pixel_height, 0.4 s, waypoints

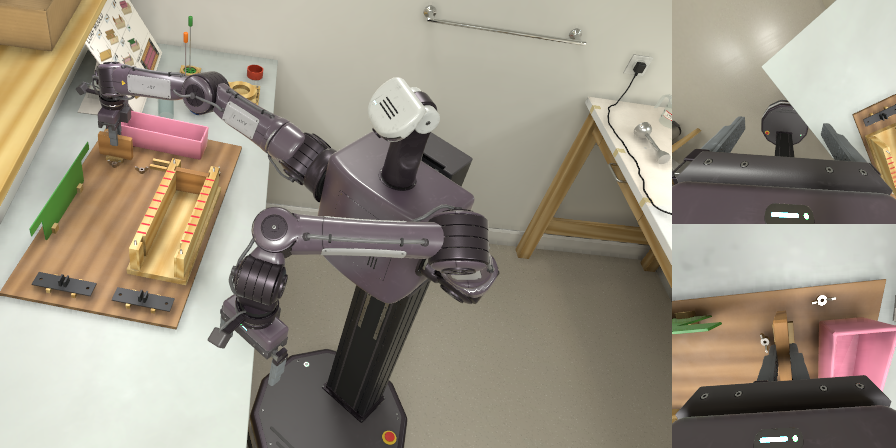R -437 1198 1474, 0 100 -1, 12 1 99, 15. L 13 953 629, 0 100 0, -75 0 66, 110. Base. Camera 1280, 12 69 71, 99 -17 0

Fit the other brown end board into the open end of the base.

R116129142500500500485 L250355327500500500500 B500500500
